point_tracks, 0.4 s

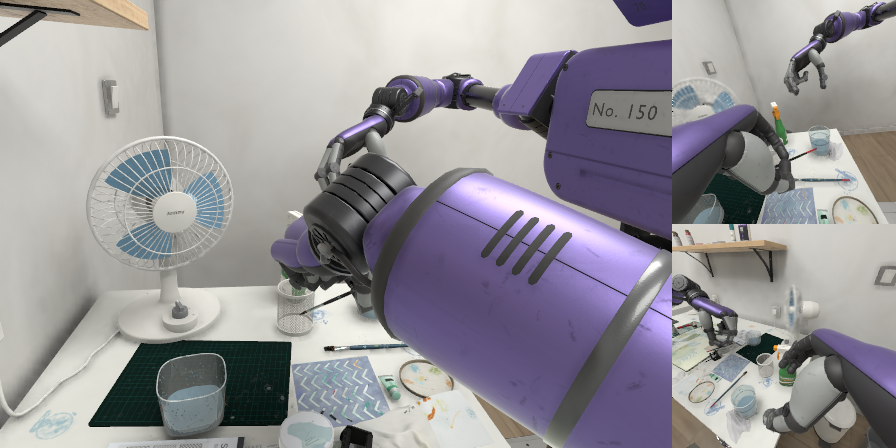R 65 -75 980, 12 96 -23, -93 3 -37, 100, tips 26 18 218, 42 145 219, 12 145 220, -17 71 115, -37 68 104. L 33 115 662, 20 72 67, 50 51 -70, 0, tips 28 -69 196, 32 -94 199, 12 -78 113, -17 -74 100, -38 -72 91. Camera 1247, 7 -94 -33
0: (354.0, 150.6, 1.008)
1: (381.2, 193.6, 1.002)
2: (338.6, 193.8, 0.958)
3: (0.026, 0.018, 0.218)
4: (0.042, 0.145, 0.219)
5: (0.012, 0.145, 0.220)
6: (-0.017, 0.071, 0.115)
7: (-0.037, 0.068, 0.104)
10: (340.4, 241.9, 0.582)
11: (357.0, 293.0, 0.655)
12: (350.8, 285.7, 0.669)
13: (0.028, -0.069, 0.196)
14: (0.032, -0.094, 0.199)
15: (0.012, -0.078, 0.113)
16: (-0.017, -0.074, 0.100)
17: (-0.038, -0.072, 0.091)

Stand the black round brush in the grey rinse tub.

0: (353.8, 150.7, 1.008)
1: (381.1, 193.7, 1.002)
2: (338.6, 194.0, 0.958)
3: (0.026, 0.019, 0.218)
5: (0.012, 0.146, 0.220)
10: (277.0, 262.0, 0.524)
11: (310.8, 293.1, 0.620)
12: (302.3, 286.4, 0.630)
13: (0.029, -0.074, 0.194)
14: (0.032, -0.089, 0.197)
16: (-0.018, -0.074, 0.100)
17: (-0.037, -0.072, 0.091)
